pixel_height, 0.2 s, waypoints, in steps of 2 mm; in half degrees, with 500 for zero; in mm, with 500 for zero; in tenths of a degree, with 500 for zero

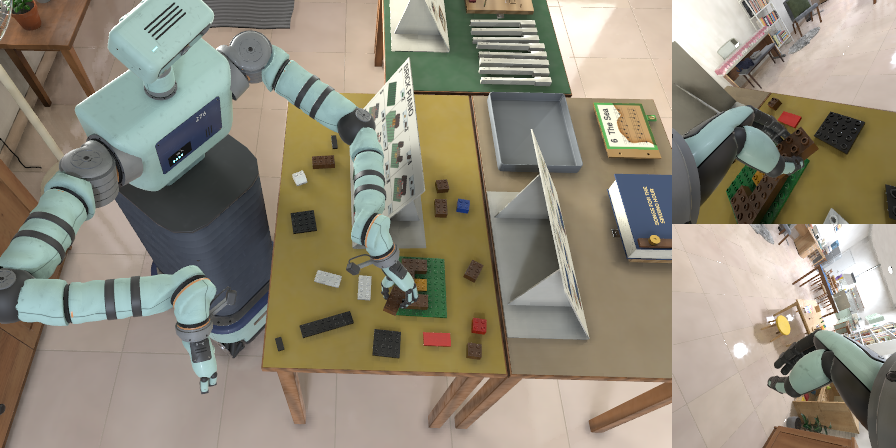R -253 1051 288, -20 98 -7, 30 0 -95, 13, tips 13 27 105, 17 52 105, 3 52 105. L 138 1153 491, -10 98 -18, -89 -1 46, 27, tips 14 -20 105, 18 -59 105, 3 -59 105. Base. Camera 2014, 0 86 52, 100 0 0

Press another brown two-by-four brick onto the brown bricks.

R205374481500500500501t500500500i500500500m500500500 L394300426499500500485t501488498i500508498m500503499 B500500500
